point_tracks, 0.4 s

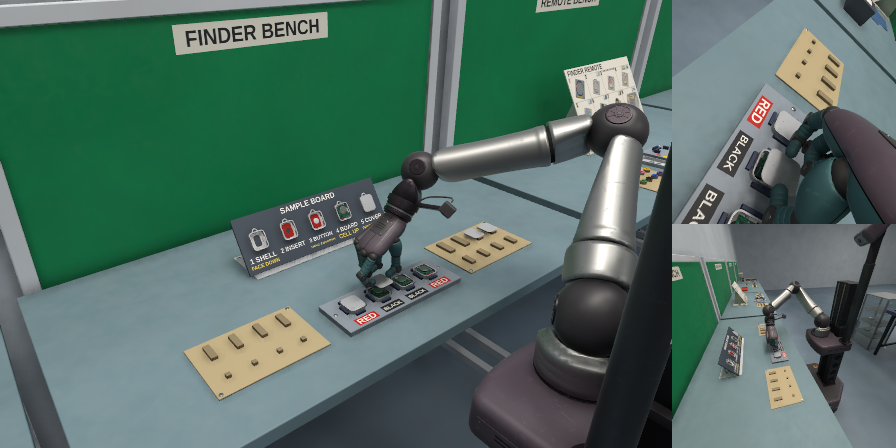R 88 118 1054, 2 89 46, -79 29 -53, 17, tips 17 24 106, 17 69 108, 6 45 64, -10 42 57, -22 41 52. Base. Camera 625, -1 -89 -46
0: (380.1, 229.0, 0.998)
1: (385.7, 278.5, 1.064)
2: (371.7, 285.0, 1.044)
3: (0.017, 0.024, 0.106)
4: (0.017, 0.069, 0.108)
5: (0.006, 0.045, 0.064)
6: (-0.010, 0.042, 0.057)
7: (-0.022, 0.041, 0.052)
base: (0.000, 0.000, 0.000)

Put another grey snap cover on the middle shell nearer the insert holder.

0: (378.0, 233.0, 0.995)
1: (380.6, 283.8, 1.056)
2: (372.2, 287.7, 1.044)
3: (0.017, 0.026, 0.105)
4: (0.017, 0.064, 0.107)
7: (-0.021, 0.040, 0.052)
